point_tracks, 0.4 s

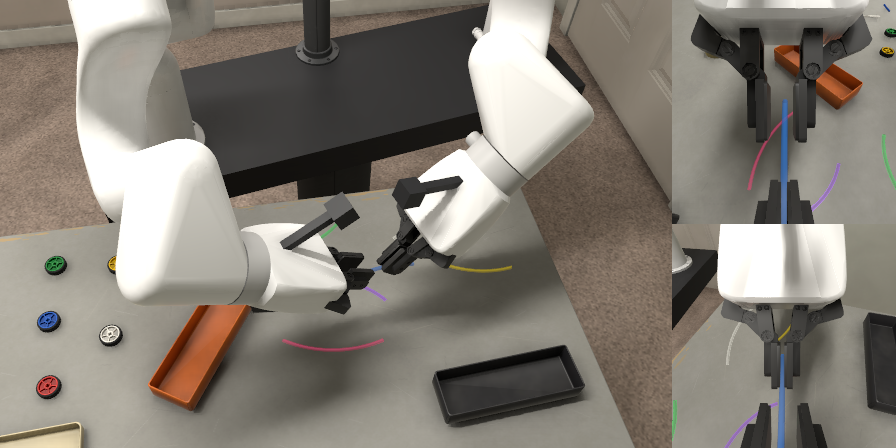R 15 56 761, 71 7 70, 46 71 -53, 18. L 80 40 798, -67 67 32, -45 -71 53, 4. Camera 782, 0 -60 -80
0: (269.3, 267.7, 0.677)
1: (340.0, 258.3, 0.771)
2: (354.6, 281.8, 0.751)
10: (468.5, 189.8, 0.759)
11: (393.3, 247.9, 0.804)
12: (402.8, 261.8, 0.791)

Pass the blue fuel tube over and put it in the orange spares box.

0: (226.7, 263.1, 0.652)
1: (299.0, 242.9, 0.758)
2: (327.6, 300.0, 0.711)
10: (442.5, 187.6, 0.761)
11: (372.7, 251.3, 0.801)
12: (381.9, 262.9, 0.791)
